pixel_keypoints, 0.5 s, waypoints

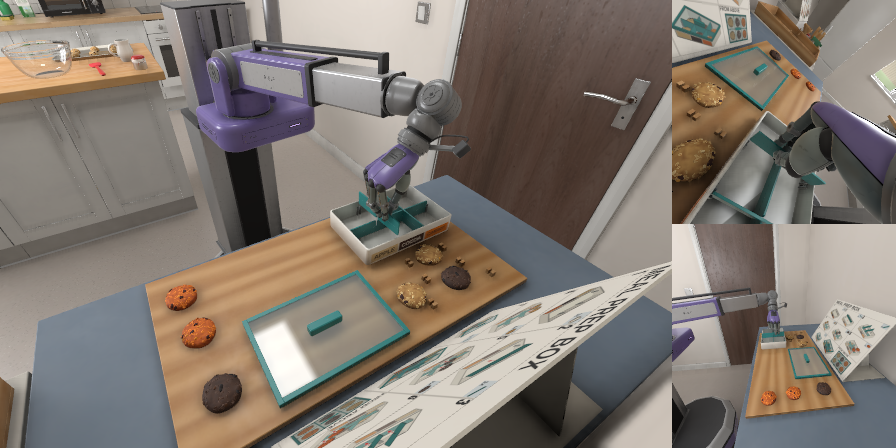R 101 -23 703, -1 79 62, -86 31 -41, 0, tips 14 41 122, 23 54 121, 6 54 123, -8 29 64, -17 31 57. Base. Camera 511, 0 -78 -63

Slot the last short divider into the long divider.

R555409503553484508543489504t501514494i499494498m499493497r500500499l500500501 B500500500
